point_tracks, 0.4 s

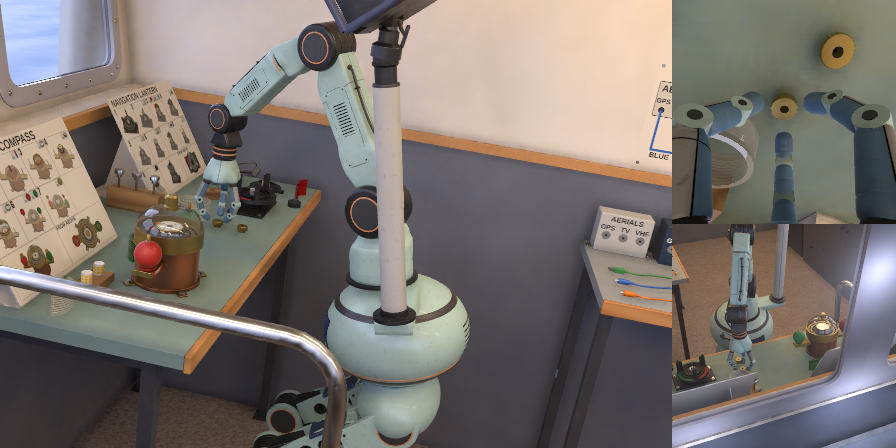R -301 -25 2042, -14 94 31, -8 30 -95, 41, tips 0 -29 147, 24 14 146, -25 14 146. Base. Camera 705, 14 -94 -32
0: (221.8, 168.1, 2.005)
1: (219.9, 209.9, 2.071)
2: (214.6, 216.8, 2.012)
3: (0.000, -0.029, 0.147)
4: (0.024, 0.014, 0.146)
5: (-0.025, 0.014, 0.146)
base: (0.000, 0.000, 0.000)

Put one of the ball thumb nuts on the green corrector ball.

0: (221.1, 175.0, 2.009)
1: (219.2, 216.5, 2.076)
2: (213.8, 223.6, 2.017)
4: (0.025, 0.014, 0.146)
